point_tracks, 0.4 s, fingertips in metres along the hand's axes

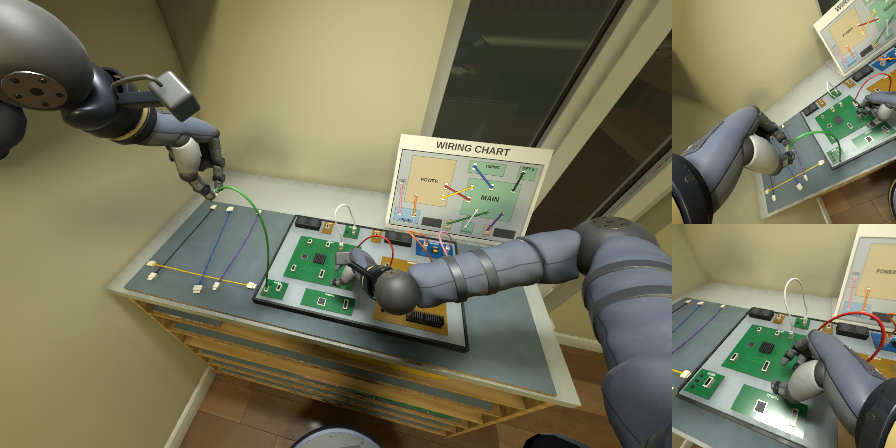R 1 123 619, -57 47 67, 23 -69 68, 14, tips 15 26 125, 15 68 125, 6 43 74, -10 40 66, -21 39 59. L -190 -57 395, 0 70 71, -24 69 -68, 2, tips 15 -34 124, 16 -57 127, 6 -45 63, -10 -43 56, -22 -42 51. Base. Camera 626, 0 -70 -71
0: (368.1, 254.5, 0.538)
1: (333.9, 279.3, 0.607)
2: (337.2, 267.6, 0.631)
3 thumb: (0.015, 0.026, 0.125)
4 index: (0.015, 0.068, 0.125)
5 middle: (0.006, 0.043, 0.074)
6 ring: (-0.010, 0.040, 0.066)
7 little: (-0.021, 0.039, 0.059)
10: (179.0, 107.2, 0.309)
11: (208.4, 190.7, 0.387)
12: (216.5, 182.2, 0.402)
13 thumb: (0.015, -0.034, 0.124)
14 index: (0.016, -0.057, 0.127)
15 middle: (0.006, -0.045, 0.063)
16 ring: (-0.010, -0.043, 0.056)
17 little: (-0.022, -0.042, 0.051)
base: (0.000, 0.000, 0.000)

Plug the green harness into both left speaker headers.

0: (368.2, 254.9, 0.538)
1: (333.9, 279.6, 0.607)
2: (337.2, 268.0, 0.630)
6 ring: (-0.010, 0.041, 0.066)
10: (199.2, 92.5, 0.322)
11: (224.1, 175.7, 0.401)
12: (230.6, 168.7, 0.415)
13 thumb: (0.016, -0.043, 0.121)
14 index: (0.017, -0.047, 0.123)
16 ring: (-0.011, -0.043, 0.056)
17 little: (-0.021, -0.042, 0.051)
